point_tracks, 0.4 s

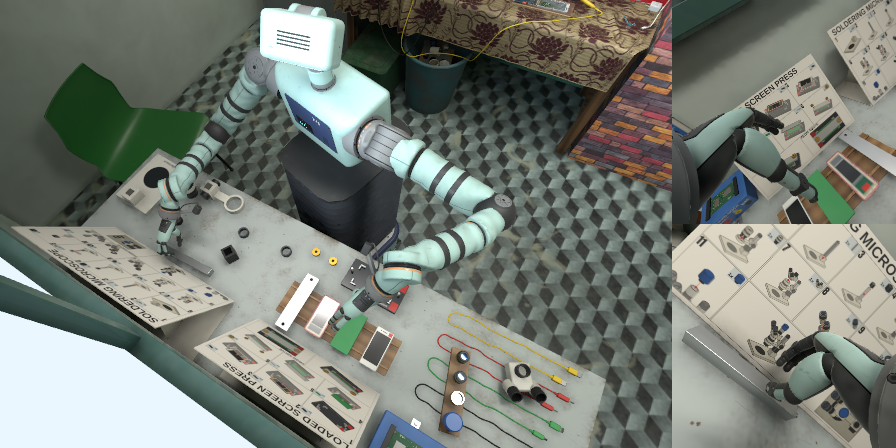R -517 78 1223, 5 61 79, -49 70 -52, 26, tips 13 22 104, 18 59 105, 4 61 105. L 24 195 891, -20 28 94, 65 -68 34, 81, tips 13 10 103, 18 -89 104, 3 -90 105. Base. Camera 1159, -5 -46 -89
0: (158.9, 224.6, 1.128)
1: (179.3, 242.1, 1.235)
2: (169.3, 252.5, 1.211)
3: (0.013, 0.022, 0.104)
4: (0.018, 0.059, 0.105)
5: (0.004, 0.061, 0.105)
10: (358.7, 301.7, 0.779)
11: (358.6, 290.3, 0.909)
12: (331.3, 322.7, 0.874)
13: (0.013, 0.010, 0.103)
14: (0.018, -0.089, 0.104)
15: (0.003, -0.090, 0.105)
base: (0.000, 0.000, 0.000)

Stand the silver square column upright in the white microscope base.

0: (168.0, 229.5, 1.124)
1: (184.9, 246.7, 1.232)
2: (173.2, 258.5, 1.202)
3: (0.013, 0.016, 0.104)
4: (0.018, 0.062, 0.105)
5: (0.004, 0.062, 0.105)
10: (358.6, 301.6, 0.779)
11: (358.6, 290.2, 0.909)
12: (331.2, 322.6, 0.874)
